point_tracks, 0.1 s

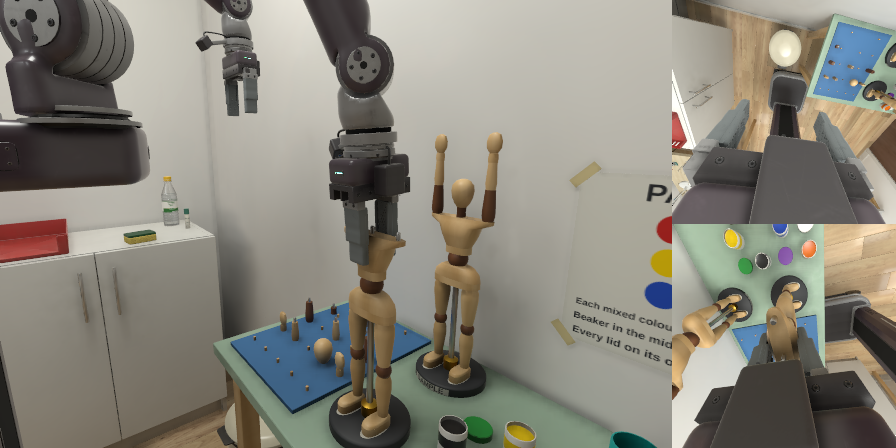R 49 34 479, 6 97 25, -81 19 -56, 37. L -227 -278 871, 0 98 21, 61 17 -77, 94. Base. Camera 400, 0 -98 -21
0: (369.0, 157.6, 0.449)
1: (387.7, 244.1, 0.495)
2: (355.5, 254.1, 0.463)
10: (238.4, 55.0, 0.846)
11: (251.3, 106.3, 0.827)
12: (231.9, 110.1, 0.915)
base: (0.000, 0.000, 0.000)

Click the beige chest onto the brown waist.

0: (367.2, 157.0, 0.449)
1: (390.9, 242.1, 0.499)
2: (350.1, 255.0, 0.459)
10: (238.0, 55.0, 0.847)
11: (250.9, 106.2, 0.827)
12: (231.6, 110.1, 0.916)
